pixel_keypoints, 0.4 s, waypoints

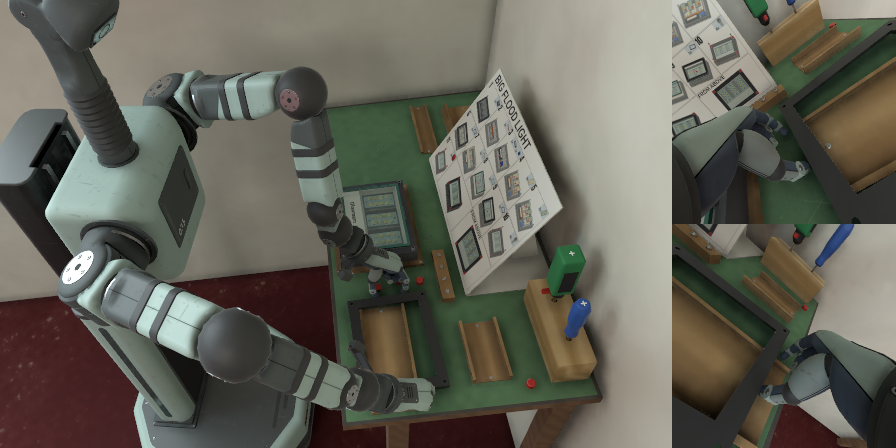R 142 326 1106, 6 46 89, 100 -9 -2, 30, tips 13 10 105, 12 69 105, 5 36 63, -9 34 56. L 116 145 1267, 12 82 56, -98 17 -4, 32, tips 13 -9 104, 13 -70 105, 5 -37 63, -8 -34 56. Base. Camera 1869, -8 -63 -77

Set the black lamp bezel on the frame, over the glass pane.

R576728507562750506585747506t500503500i500496500m500500499r500500499 L549539495543608495563602495t500497500i500504500m500500499r500500499 B500500500
